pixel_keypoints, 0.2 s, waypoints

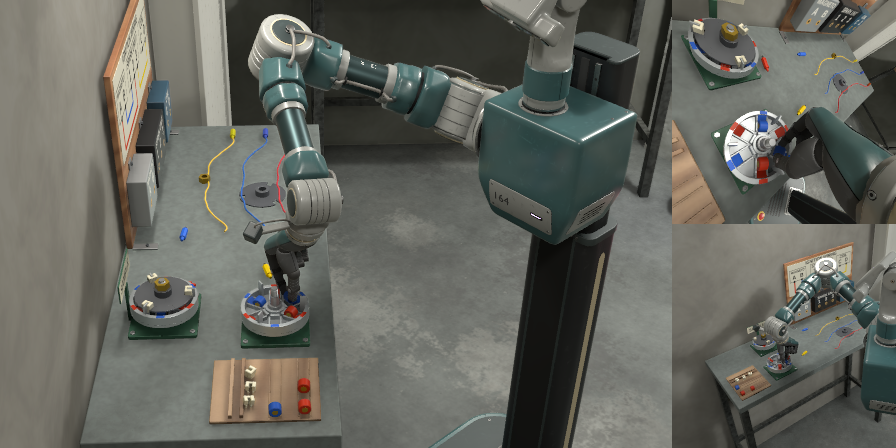R -82 113 1637, 10 90 42, -52 -31 79, 3, tips 15 33 124, 16 58 125, 7 45 63, -10 42 56, -22 41 51. Base. Camera 1063, 1 -83 -55

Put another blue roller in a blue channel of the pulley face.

R442505501454602503448596501t502513496i502488496m500500500r500500500l500500500 B500500500
